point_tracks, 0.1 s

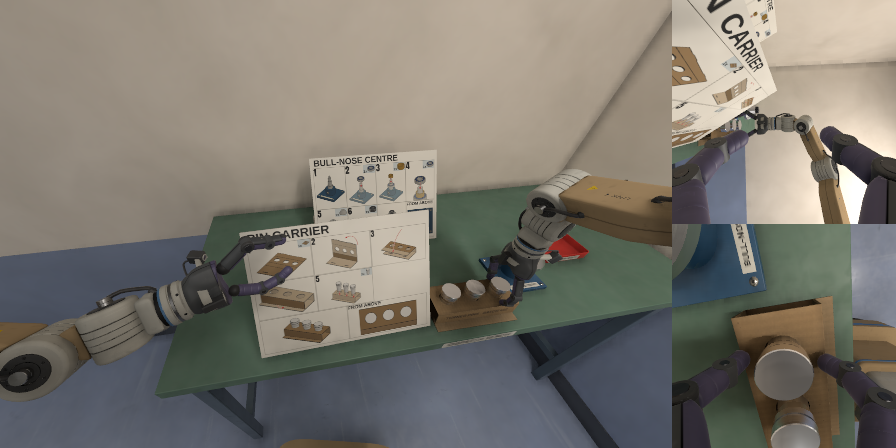R 423 168 637, 0 75 66, -5 66 -75, 60, tips 0 -39 146, 0 38 147. L -95 58 421, 85 -35 40, 0 -75 -66, 64, tips 0 40 146, 0 -40 147. Base. Head 3 41. Camera 611, 0 -75 -66
0: (519.0, 256.9, 0.558)
1: (489.7, 274.4, 0.667)
2: (503.3, 300.8, 0.607)
3: (0.000, -0.039, 0.146)
4: (0.000, 0.038, 0.147)
10: (207.1, 288.0, 0.373)
11: (276.5, 239.3, 0.393)
12: (283.6, 271.4, 0.449)
13: (0.000, 0.040, 0.146)
14: (0.000, -0.040, 0.147)
base: (0.000, 0.000, 0.000)
head: (0.049, 0.719)

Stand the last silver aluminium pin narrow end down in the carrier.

0: (523.1, 251.6, 0.546)
1: (492.6, 270.2, 0.655)
2: (506.8, 296.7, 0.595)
4: (0.000, 0.039, 0.147)
10: (207.1, 287.9, 0.373)
11: (276.5, 239.2, 0.393)
12: (283.6, 271.3, 0.449)
13: (0.000, 0.041, 0.146)
